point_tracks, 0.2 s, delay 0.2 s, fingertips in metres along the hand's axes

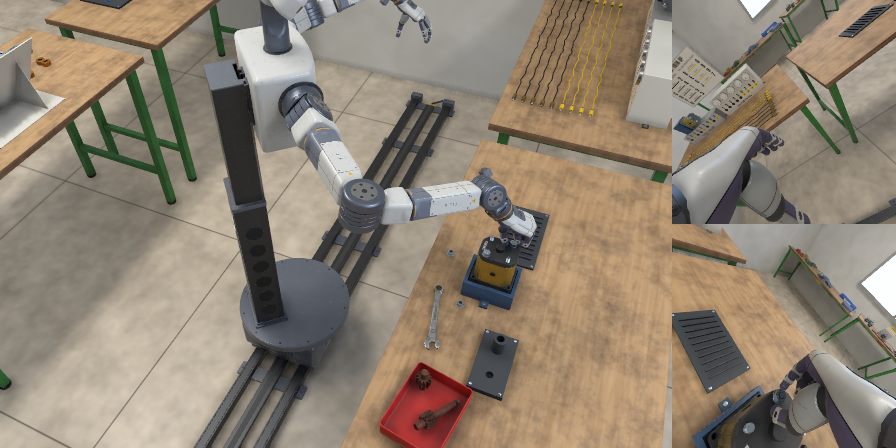R 471 47 1574, 2 69 72, 100 -1 -1, 11, tips 15 28 124, 15 66 125, 7 42 69, -10 40 63, -22 40 56. L 289 -708 2243, 4 68 73, -92 -26 29, 96, tips 15 10 123, 21 -103 125, 4 -104 126, -13 -104 122, -29 -103 103. Base. Camera 1372, -3 -69 -73
0: (521.8, 208.6, 1.487)
1: (506.5, 240.9, 1.574)
2: (518.3, 240.7, 1.574)
3 thumb: (0.015, 0.028, 0.124)
4 index: (0.015, 0.066, 0.125)
5 middle: (0.007, 0.042, 0.069)
6 ring: (-0.010, 0.040, 0.063)
7 little: (-0.022, 0.040, 0.056)
10: (413.4, 5.7, 2.156)
11: (396.9, 33.2, 2.260)
12: (426.3, 38.5, 2.226)
13 thumb: (0.015, 0.010, 0.123)
14 index: (0.021, -0.103, 0.125)
15 middle: (0.004, -0.104, 0.126)
16 ring: (-0.013, -0.104, 0.122)
17 little: (-0.029, -0.103, 0.103)
base: (0.000, 0.000, 0.000)

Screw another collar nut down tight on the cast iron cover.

0: (522.2, 208.7, 1.486)
1: (509.0, 243.4, 1.567)
2: (517.2, 238.1, 1.579)
3 thumb: (0.015, 0.027, 0.124)
5 middle: (0.007, 0.042, 0.072)
6 ring: (-0.010, 0.040, 0.065)
7 little: (-0.022, 0.040, 0.058)
10: (413.5, 5.7, 2.156)
11: (397.0, 33.2, 2.260)
12: (426.3, 38.5, 2.227)
15 middle: (0.004, -0.105, 0.126)
17 little: (-0.028, -0.103, 0.103)
